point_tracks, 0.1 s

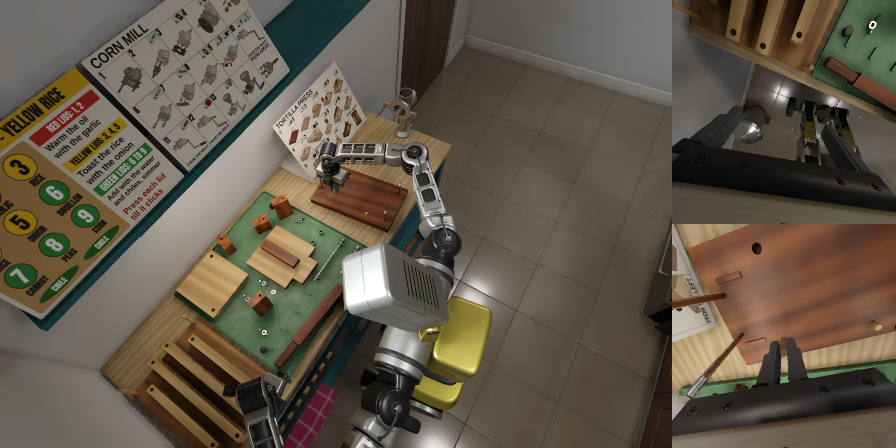R -5 -137 1449, 9 49 87, 86 40 -31, 10. L -156 468 979, 10 49 86, 41 -81 42, 110. Base. Camera 1279, -9 -49 -87
0: (330.5, 168.6, 1.345)
1: (330.3, 186.1, 1.454)
2: (337.1, 189.0, 1.445)
10: (263.2, 397.8, 0.875)
11: (286.8, 377.4, 1.006)
12: (263.1, 427.6, 0.952)
base: (0.000, 0.000, 0.000)

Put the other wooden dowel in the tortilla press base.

0: (336.8, 157.2, 1.363)
1: (337.1, 175.7, 1.471)
2: (341.7, 177.5, 1.464)
10: (263.3, 397.7, 0.875)
11: (286.9, 377.4, 1.006)
12: (263.2, 427.6, 0.952)
